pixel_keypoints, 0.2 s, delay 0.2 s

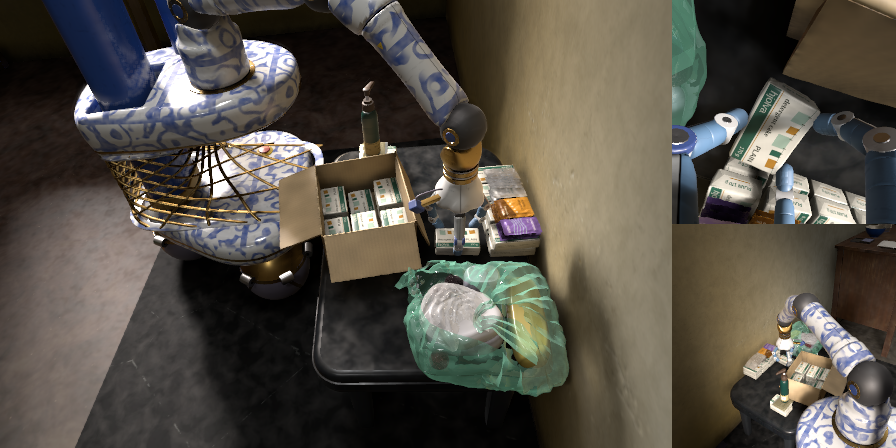R 239 15 983, 13 69 72, 12 -73 68, 64, tips 0 -45 147, 32 20 146, -32 19 146. Base. Camera 777, -13 -69 -71

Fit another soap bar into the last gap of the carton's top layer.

R623419470621510477619471468t500515497i497489498m504489498 B500500500
